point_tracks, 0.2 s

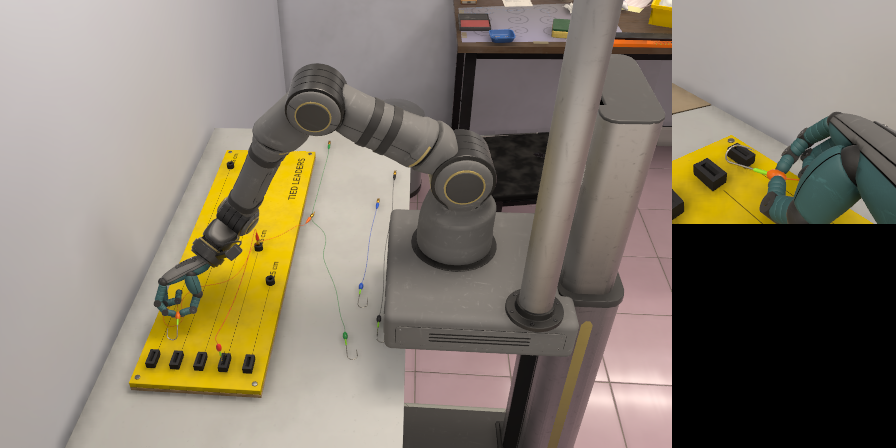R -287 169 1207, -3 100 2, -98 -2 -21, 0, tips 15 29 90, 17 46 92, 5 37 55. Base. Camera 935, -4 -78 -63
0: (177.1, 250.3, 1.204)
1: (181.4, 316.7, 1.209)
2: (170.0, 316.8, 1.205)
3: (0.015, 0.029, 0.090)
4: (0.017, 0.046, 0.092)
5: (0.005, 0.037, 0.055)
base: (0.000, 0.000, 0.000)

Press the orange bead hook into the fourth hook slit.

0: (183.8, 247.8, 1.175)
1: (178.5, 313.3, 1.196)
2: (167.4, 312.7, 1.186)
3: (0.015, 0.033, 0.089)
4: (0.016, 0.043, 0.090)
